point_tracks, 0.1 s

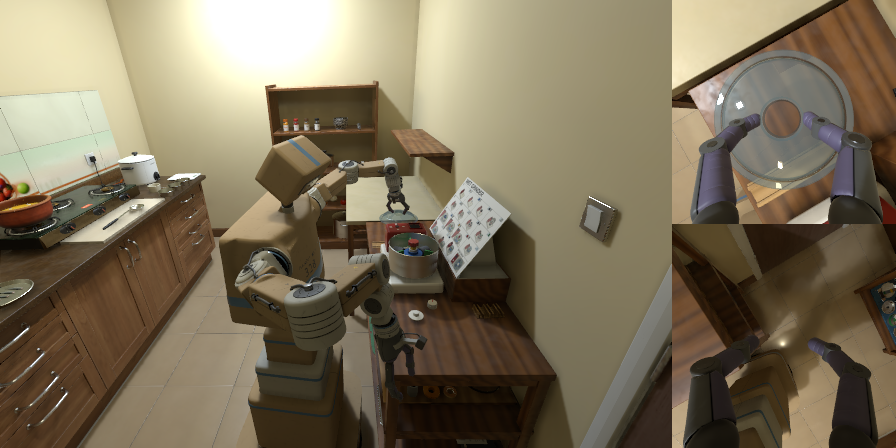R 167 383 762, 32 92 23, -55 38 -74, 57, tips 0 -37 146, 0 37 146. L 340 -66 1699, 27 63 73, 87 16 -47, 46, tips 0 29 145, 0 -34 146. Base. Camera 822, -4 -90 -43
0: (390.3, 339.6, 0.734)
1: (410.0, 369.4, 0.790)
2: (397.5, 393.4, 0.733)
3: (0.000, -0.037, 0.146)
4: (0.000, 0.037, 0.146)
10: (394.9, 195.4, 1.612)
11: (403.8, 211.7, 1.684)
12: (392.0, 209.9, 1.714)
13: (0.000, 0.029, 0.145)
14: (0.000, -0.034, 0.146)
base: (0.000, 0.000, 0.000)

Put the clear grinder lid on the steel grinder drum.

3: (0.000, -0.038, 0.146)
4: (0.000, 0.036, 0.146)
10: (397.7, 189.6, 1.574)
11: (406.5, 206.8, 1.642)
12: (397.6, 205.3, 1.671)
13: (0.000, 0.000, 0.134)
14: (0.000, 0.007, 0.131)
